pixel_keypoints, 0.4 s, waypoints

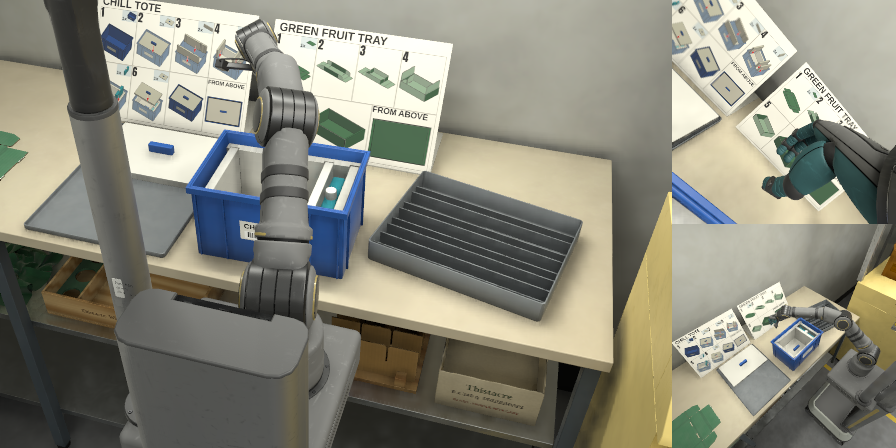R -132 -253 1579, -2 78 63, 27 -60 75, 32, tips 13 17 105, 18 61 105, 3 61 105. Base. Camera 1885, 2 -77 -63

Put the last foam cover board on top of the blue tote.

R435239499433328498442308501t501500499i499500500m500500501 B501526500
